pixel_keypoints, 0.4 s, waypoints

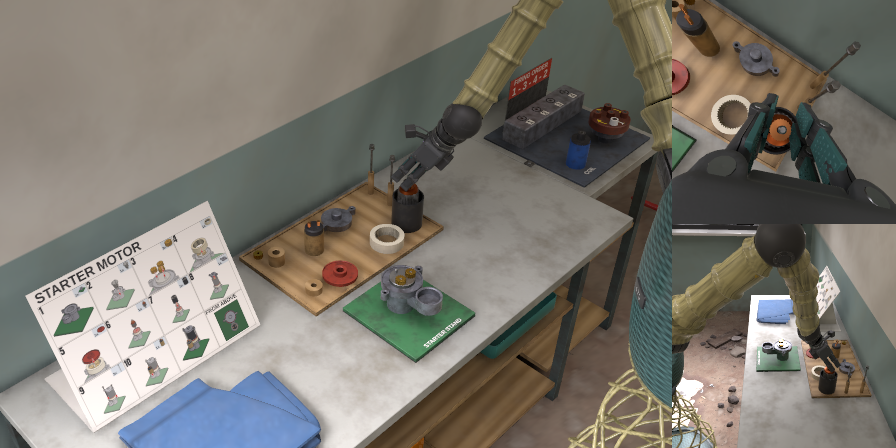R 171 -117 2086, -48 49 73, 48 -55 69, 27. Camera 1358, 0 -78 -62

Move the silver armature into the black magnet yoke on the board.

R597389502567436504573425500
